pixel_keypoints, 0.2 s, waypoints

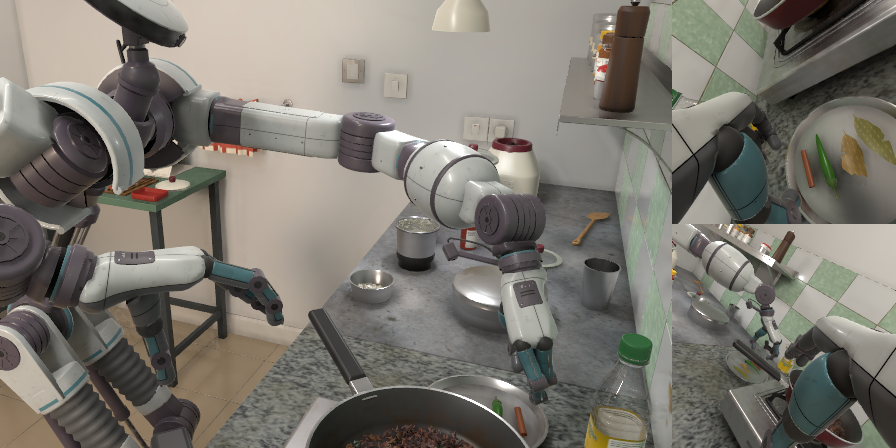R -141 136 712, 44 78 45, 85 -52 8, 119, tips 21 -14 152, 30 130 154, 6 130 155. L 292 241 918, 16 92 36, -4 -36 93, 38, tips 23 -18 143, 23 -98 144, 8 -55 93. Base. Camera 1523, 1 -93 -36

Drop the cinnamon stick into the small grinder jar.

R323556500329717500430623500t500500500i500500500m500500500 L686648489687731490697771485t500500500i499500500m500500500 B500500500
